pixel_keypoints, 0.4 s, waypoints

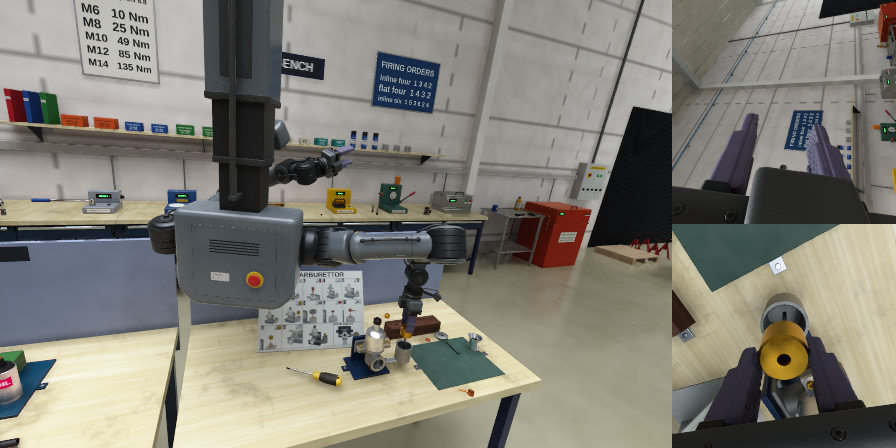R 268 379 1156, -9 96 27, 7 28 -96, 42. L 48 -260 1165, 73 -41 55, -9 73 67, 46. Base. Camera 841, 9 -96 -27

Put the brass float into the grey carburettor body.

R573620509567656504571668514 L488411500511407500513384500 B500500500
